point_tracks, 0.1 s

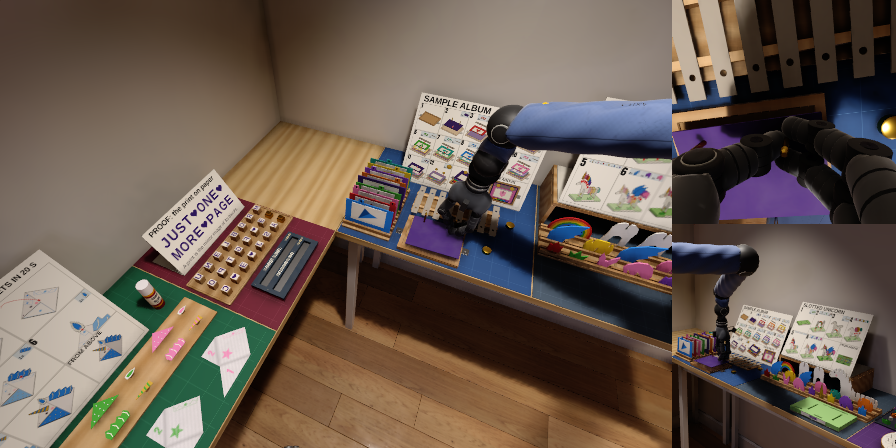R 356 7 981, -4 60 80, 81 49 -33, 0, tips 0 -8 175, 15 7 177, -15 2 176. Base. Camera 1584, 0 -66 -75
0: (467.1, 199.2, 0.885)
1: (449.6, 223.5, 0.984)
2: (455.7, 226.8, 0.978)
3: (0.000, -0.008, 0.175)
4: (0.015, 0.007, 0.177)
5: (-0.015, 0.002, 0.176)
base: (0.000, 0.000, 0.000)

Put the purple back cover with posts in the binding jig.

0: (466.4, 199.1, 0.895)
1: (449.1, 223.2, 0.994)
2: (455.1, 226.5, 0.987)
3: (0.000, 0.003, 0.170)
4: (0.015, -0.002, 0.173)
5: (-0.015, -0.004, 0.173)
